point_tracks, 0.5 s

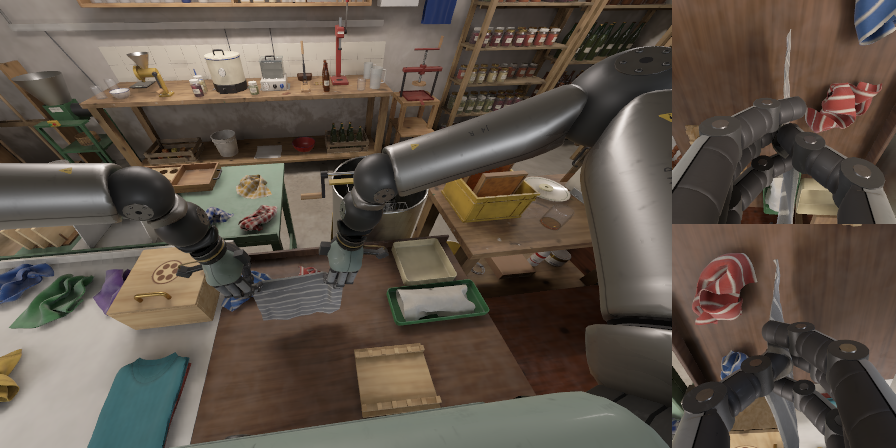R -2 135 569, -20 69 70, 11 73 -68, 0, tips 0 -6 145, 23 -5 144, 0 10 149, -23 -5 144. L -211 153 547, 21 66 72, -10 -72 69, 0, tips 0 4 144, 23 6 144, 0 -9 150, -23 4 144. Base. Camera 776, 0 -69 -73
0: (345.4, 247.2, 0.485)
1: (333.8, 272.6, 0.576)
2: (334.6, 279.6, 0.562)
3: (0.000, -0.006, 0.145)
4: (0.023, -0.005, 0.144)
5: (0.000, 0.010, 0.149)
6: (-0.023, -0.005, 0.144)
10: (220.2, 259.1, 0.460)
11: (249.2, 282.1, 0.553)
12: (247.9, 289.6, 0.540)
13: (0.000, 0.004, 0.144)
14: (0.023, 0.006, 0.144)
15: (0.000, -0.009, 0.150)
16: (-0.023, 0.004, 0.144)
base: (0.000, 0.000, 0.000)

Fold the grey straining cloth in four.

0: (344.9, 247.0, 0.491)
1: (333.5, 272.2, 0.582)
2: (334.3, 279.1, 0.568)
3: (0.000, 0.004, 0.140)
5: (0.000, -0.001, 0.144)
10: (221.7, 258.7, 0.467)
11: (250.0, 281.4, 0.561)
12: (248.8, 288.8, 0.547)
13: (0.000, -0.003, 0.140)
14: (0.023, 0.005, 0.144)
15: (0.000, 0.005, 0.144)
